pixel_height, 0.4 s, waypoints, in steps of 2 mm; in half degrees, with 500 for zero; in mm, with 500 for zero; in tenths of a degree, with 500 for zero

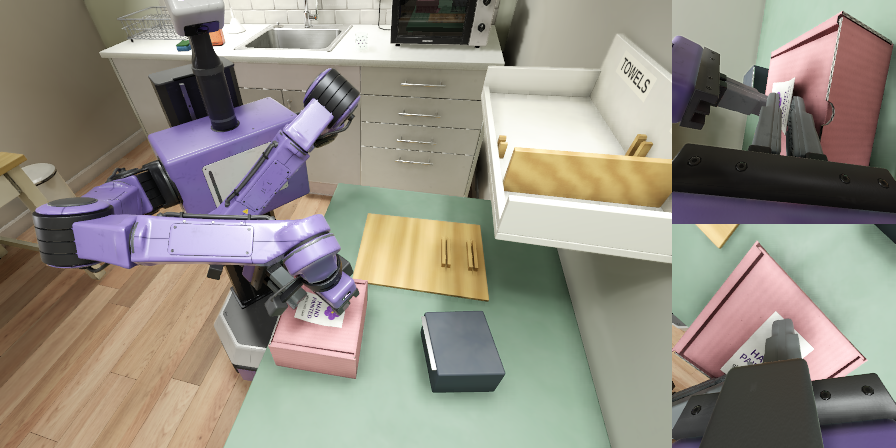R -23 543 360, 17 97 16, 70 0 -72, 0. L -105 535 376, 71 33 -62, -37 93 8, 12. Base. Camera 1418, -4 68 73, 100 6 0

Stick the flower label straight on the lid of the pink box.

R339306435501500500500 L283294444500500500500 B500500500
